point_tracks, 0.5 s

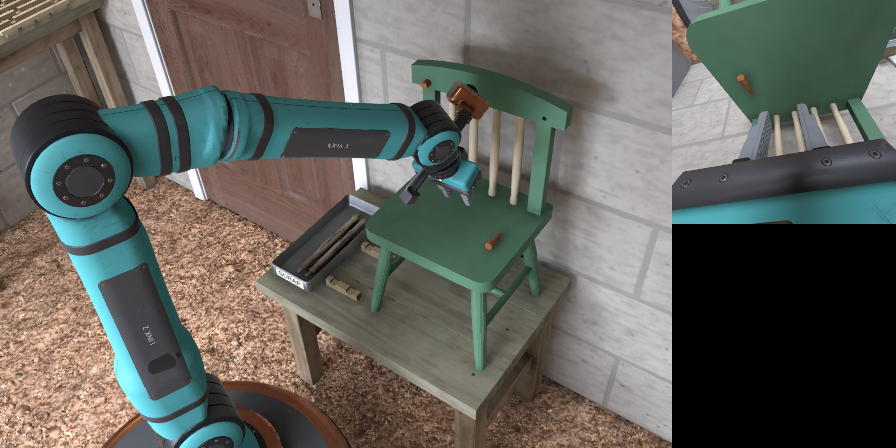R 230 -56 1290, 37 40 84, -77 -37 51, 34. Camera 1242, -11 -73 -68
0: (442.4, 162.8, 1.190)
1: (470.0, 198.2, 1.276)
2: (445.0, 188.2, 1.304)

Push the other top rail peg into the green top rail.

0: (471.2, 200.0, 1.186)
1: (496.3, 235.0, 1.272)
2: (470.7, 224.1, 1.300)
